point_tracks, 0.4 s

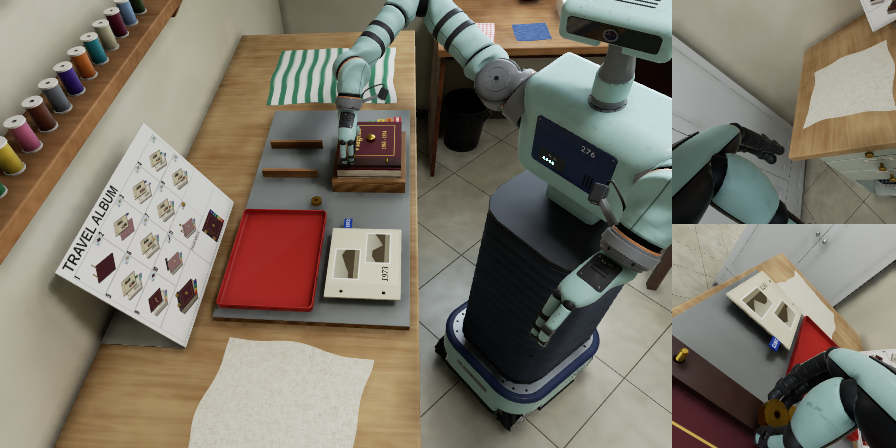R 36 -167 1187, 8 66 75, -27 74 -62, 22, tips 13 19 105, 20 53 106, 6 54 106. L 309 124 651, 8 66 75, 82 -47 32, 81, tips 13 10 103, 18 -89 104, 3 -90 105. Base. Camera 1798, -8 -66 -75
0: (346.8, 115.6, 1.097)
1: (351.8, 150.1, 1.200)
2: (347.6, 161.1, 1.174)
3: (0.013, 0.019, 0.105)
4: (0.020, 0.053, 0.106)
5: (0.006, 0.054, 0.106)
10: (590.6, 261.7, 0.561)
11: (586.7, 295.2, 0.667)
12: (537.0, 334.4, 0.635)
13: (0.013, 0.010, 0.103)
14: (0.018, -0.089, 0.104)
15: (0.003, -0.090, 0.105)
base: (0.000, 0.000, 0.000)

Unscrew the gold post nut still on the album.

0: (346.9, 115.5, 1.098)
1: (350.9, 152.4, 1.195)
2: (348.8, 158.6, 1.180)
3: (0.015, 0.045, 0.096)
4: (0.018, 0.043, 0.102)
5: (0.005, 0.042, 0.101)
10: (590.8, 261.1, 0.561)
11: (586.8, 294.8, 0.667)
12: (537.0, 334.0, 0.635)
